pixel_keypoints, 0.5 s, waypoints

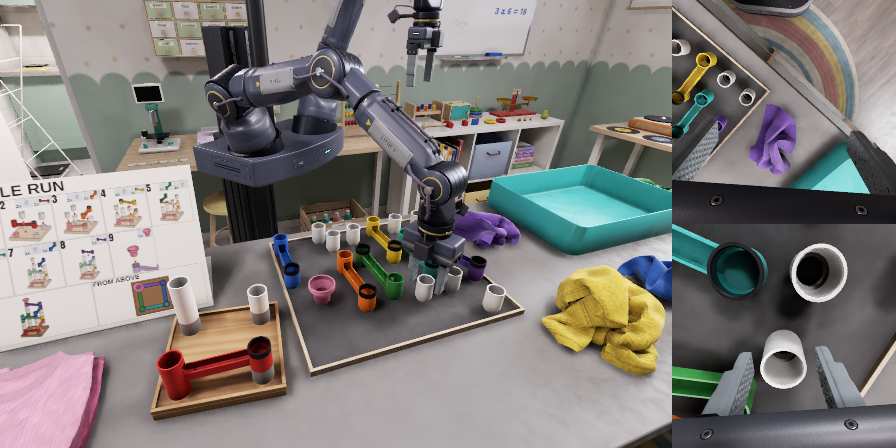R 190 121 724, 0 87 50, 73 34 -59, 52. L 223 -386 914, -1 87 50, 56 -41 72, 110. Base. Camera 1298, 1 -87 -50

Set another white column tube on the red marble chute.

R596518507578582497599598516 L588206500591279500572287500 B500500500
